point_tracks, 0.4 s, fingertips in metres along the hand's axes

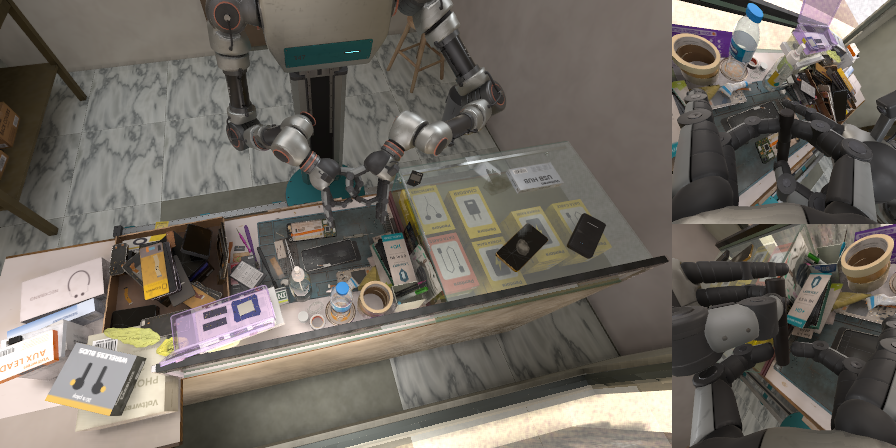R 54 -76 959, 77 56 29, -61 79 8, 17, tips 0 -20 129, 23 102 129, 0 15 130, -23 102 129. L 55 -64 909, -59 80 13, -80 -54 -28, 7, tips 0 15 128, 23 -88 140, 0 -10 130, -23 -88 140. Base. Camera 1004, 1 -49 -87
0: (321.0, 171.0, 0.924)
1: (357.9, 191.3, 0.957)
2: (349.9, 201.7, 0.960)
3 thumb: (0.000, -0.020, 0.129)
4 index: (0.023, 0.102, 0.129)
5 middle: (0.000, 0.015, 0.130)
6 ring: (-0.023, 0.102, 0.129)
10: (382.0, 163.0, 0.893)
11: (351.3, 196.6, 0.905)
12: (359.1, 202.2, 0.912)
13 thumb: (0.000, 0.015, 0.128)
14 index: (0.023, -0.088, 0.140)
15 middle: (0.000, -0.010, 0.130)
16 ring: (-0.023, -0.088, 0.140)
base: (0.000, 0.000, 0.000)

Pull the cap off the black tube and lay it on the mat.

0: (320.8, 171.0, 0.924)
1: (355.9, 193.7, 0.958)
2: (351.6, 199.3, 0.959)
3 thumb: (0.000, -0.016, 0.129)
5 middle: (0.000, 0.010, 0.131)
10: (381.9, 163.0, 0.893)
11: (352.3, 197.4, 0.906)
12: (358.1, 201.5, 0.911)
13 thumb: (0.000, 0.001, 0.120)
14 index: (0.023, -0.090, 0.139)
15 middle: (0.000, 0.013, 0.114)
16 ring: (-0.023, -0.090, 0.139)
